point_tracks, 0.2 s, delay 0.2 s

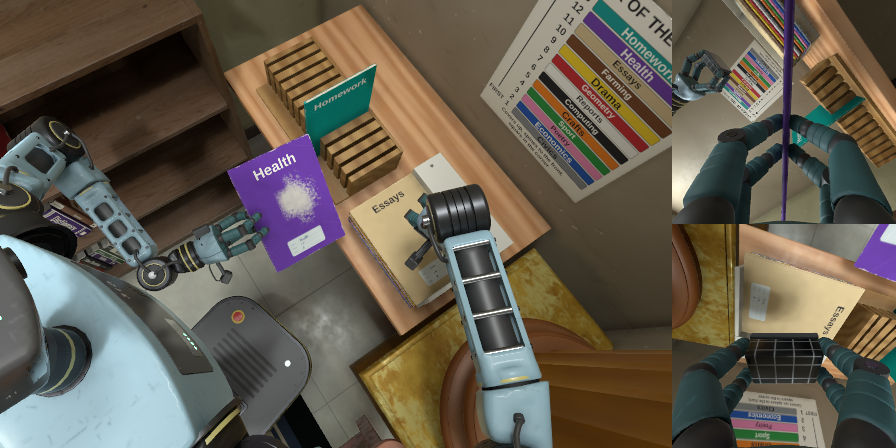R 189 10 729, 15 10 98, -75 -64 18, 67, tips 19 -41 132, 19 42 132, -19 42 132, -19 -41 132. L -162 -1 836, 87 -45 17, -36 -36 86, 0, tips 19 10 129, 19 -5 131, -19 -6 130, -19 10 130. Base. Camera 1724, 3 -31 -95
0: (446.4, 221.2, 0.611)
1: (457.3, 243.6, 0.721)
2: (419.5, 213.3, 0.737)
3: (0.019, -0.041, 0.132)
4: (0.019, 0.042, 0.132)
5: (-0.019, 0.042, 0.132)
6: (-0.019, -0.041, 0.132)
10: (204.3, 248.9, 0.815)
11: (256.7, 220.7, 0.844)
12: (258.5, 224.1, 0.827)
13: (0.019, 0.010, 0.129)
14: (0.019, -0.005, 0.131)
15: (-0.019, -0.006, 0.130)
16: (-0.019, 0.010, 0.130)
base: (0.000, 0.000, 0.000)

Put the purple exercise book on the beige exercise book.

0: (446.4, 221.2, 0.611)
1: (454.1, 241.0, 0.722)
2: (422.6, 215.8, 0.735)
3: (0.019, -0.023, 0.130)
4: (0.018, 0.010, 0.126)
5: (-0.018, 0.010, 0.126)
6: (-0.018, -0.010, 0.126)
10: (234.1, 291.5, 0.788)
11: (288.9, 264.1, 0.817)
12: (289.8, 265.7, 0.798)
13: (0.019, -0.009, 0.119)
14: (0.019, 0.026, 0.108)
15: (-0.019, 0.023, 0.110)
16: (-0.019, -0.020, 0.111)
